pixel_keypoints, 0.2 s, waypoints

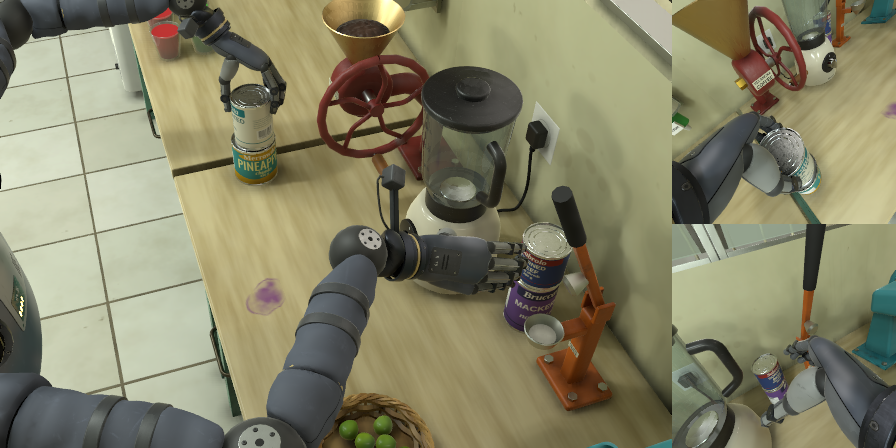R 205 27 1141, 42 -10 90, 89 22 -39, 96, tips 15 -9 124, 21 102 125, 4 102 125, -13 102 122, -28 100 104. L -157 -218 1489, -1 86 51, -100 -2 2, 67, tips 14 -7 124, 21 -89 125, 4 -90 125, -13 -83 122, -26 -79 112. Camera 1076, 0 -70 -71

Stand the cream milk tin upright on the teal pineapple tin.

R619544500t500500500m500500500r500500500l500501499 L411228500389322500439323500t501502500i499498500m500498500r500498500l499495499
